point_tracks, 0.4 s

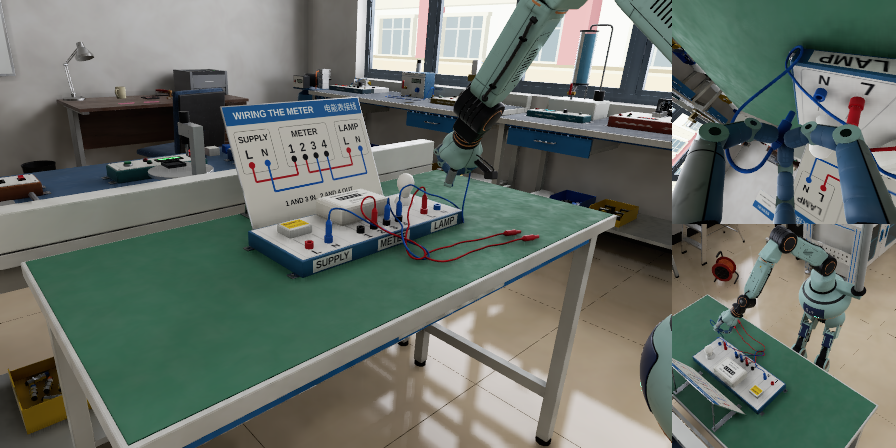R 279 -121 1183, 0 42 91, -99 13 -6, 8, tips 0 -16 132, 7 5 129, -9 7 132. Base. Camera 423, 2 -94 -35
0: (461.7, 145.5, 1.074)
1: (455.5, 172.6, 1.184)
2: (444.3, 174.0, 1.182)
3: (0.000, -0.016, 0.132)
4: (0.007, 0.005, 0.129)
5: (-0.009, 0.007, 0.132)
base: (0.000, 0.000, 0.000)

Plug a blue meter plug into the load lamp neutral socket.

0: (477.6, 139.0, 1.082)
1: (472.7, 172.7, 1.182)
2: (464.3, 172.2, 1.185)
3: (0.000, -0.012, 0.130)
4: (0.006, 0.004, 0.129)
5: (-0.005, 0.003, 0.128)
